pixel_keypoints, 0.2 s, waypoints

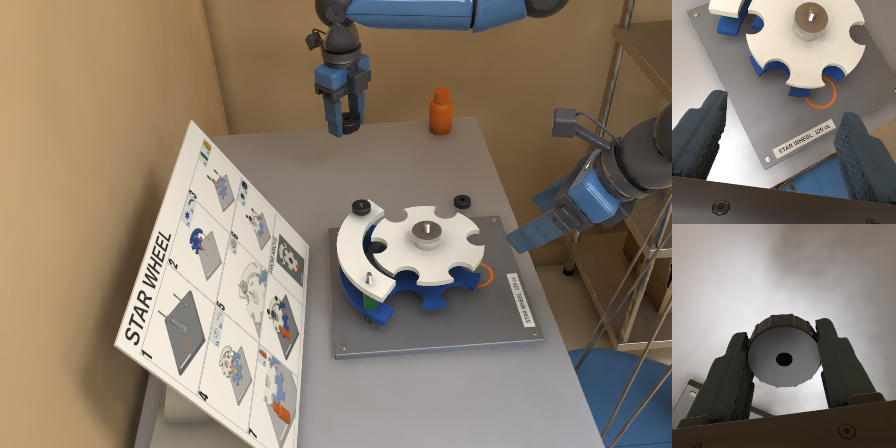R 19 -187 1215, 7 76 65, 70 -50 51, 46. L 249 -5 828, -49 39 78, 55 -55 63, 80. Base. Camera 1611, -7 -76 -65

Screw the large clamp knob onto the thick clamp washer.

R516267467510369469528347469 L774429499 B500500500
